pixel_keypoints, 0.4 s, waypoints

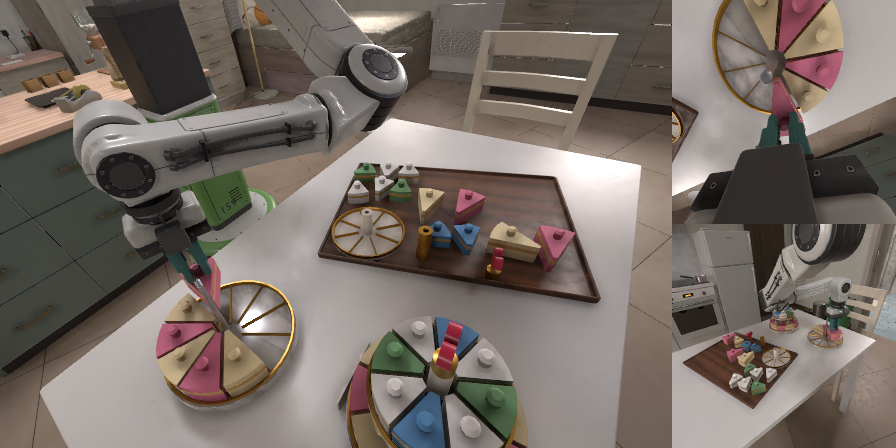R -225 72 497, 10 74 66, -84 42 -35, 16. Base. Camera 484, -10 -74 -66

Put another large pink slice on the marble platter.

R328487514372564510353578513 B500500500
